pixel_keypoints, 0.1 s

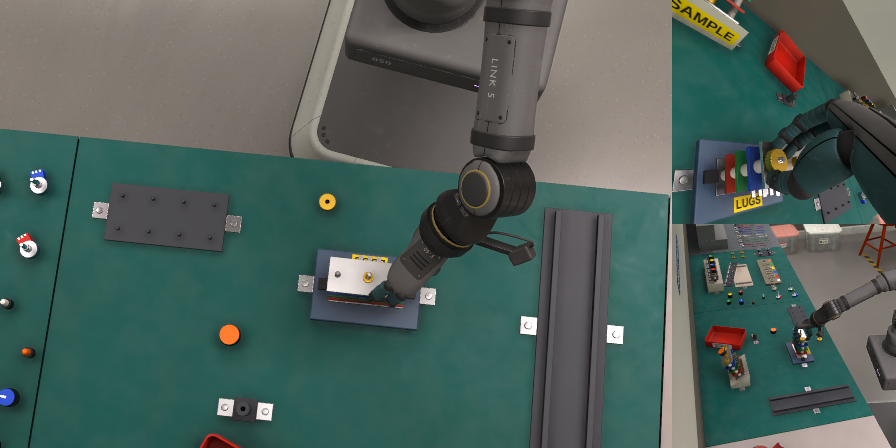R 81 68 1244, -10 15 98, -73 66 -17, 18, tips 7 26 103, 19 56 105, 3 59 106. Base. Camera 1344, -1 -21 -98

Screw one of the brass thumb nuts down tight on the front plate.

R582566500577563501552600500t501498500i499505500m500504500
